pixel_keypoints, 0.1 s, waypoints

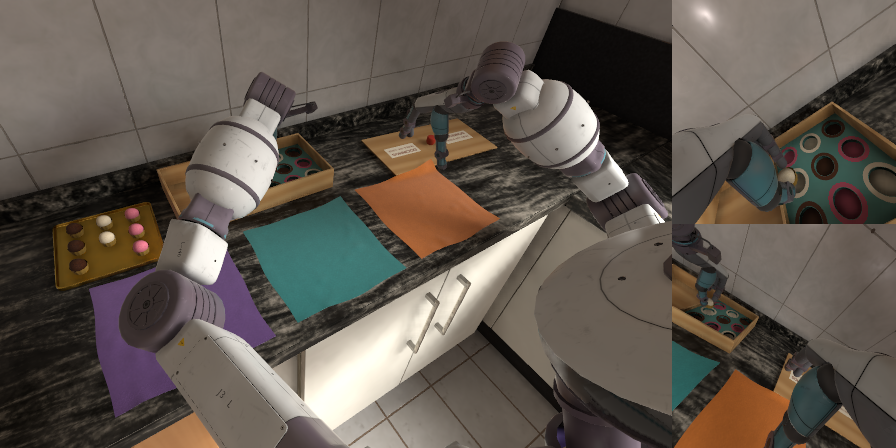R 212 -189 921, -7 72 70, -47 -64 61, 119, tips 21 -14 152, 30 130 154, 6 130 155. L -194 -168 988, -8 72 69, 54 62 -58, 13, tips 21 -36 154, 23 -83 155, 9 -54 87. Base. Camera 662, 7 -72 -70

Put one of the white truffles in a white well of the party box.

R598313500 L423348512427411515425406508t500497499i501504499m500500500
